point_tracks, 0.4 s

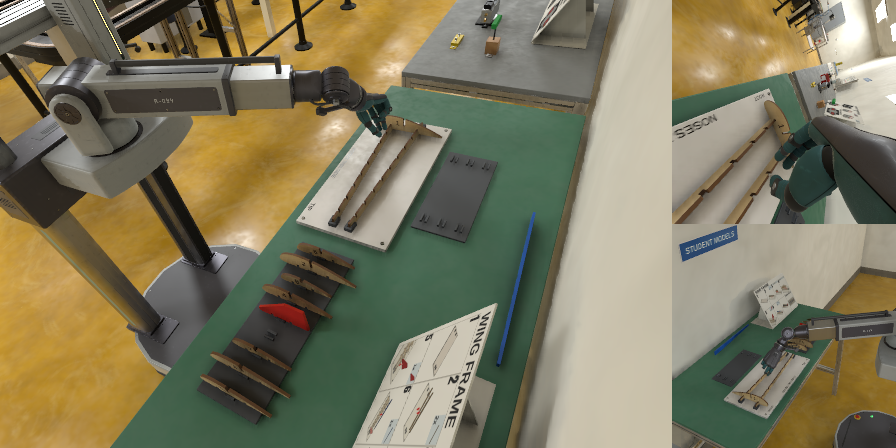R 124 -266 1164, 50 70 51, 33 -70 63, 17, tips 15 32 121, 24 65 123, 6 63 123, -9 31 78, -18 32 70. Base. Camera 794, -12 -67 -74
0: (358.7, 92.2, 1.103)
1: (377.2, 132.3, 1.152)
2: (380.6, 125.0, 1.176)
3: (0.015, 0.032, 0.121)
4: (0.024, 0.065, 0.123)
5: (0.006, 0.063, 0.123)
6: (-0.009, 0.031, 0.078)
7: (-0.018, 0.032, 0.070)
base: (0.000, 0.000, 0.000)

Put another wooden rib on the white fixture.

0: (341.9, 114.8, 1.051)
1: (361.5, 156.0, 1.101)
2: (365.6, 148.3, 1.123)
3: (0.015, 0.031, 0.122)
4: (0.024, 0.063, 0.123)
5: (0.006, 0.064, 0.123)
7: (-0.018, 0.032, 0.071)
